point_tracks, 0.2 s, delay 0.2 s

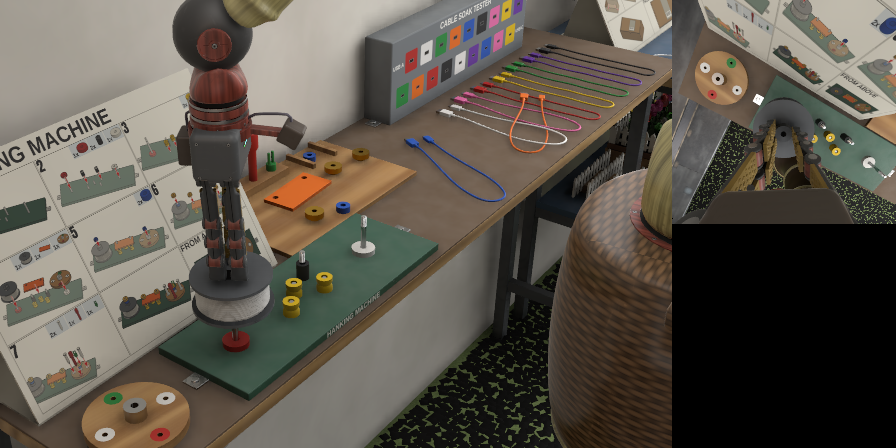R -124 38 1159, 1 85 52, 8 -52 85, 24. Base. Camera 761, 0 -86 -51
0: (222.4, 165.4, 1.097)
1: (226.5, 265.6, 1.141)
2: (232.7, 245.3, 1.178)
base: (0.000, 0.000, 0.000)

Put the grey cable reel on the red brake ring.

0: (225.4, 190.4, 1.116)
1: (230.0, 283.0, 1.169)
2: (232.9, 273.5, 1.186)
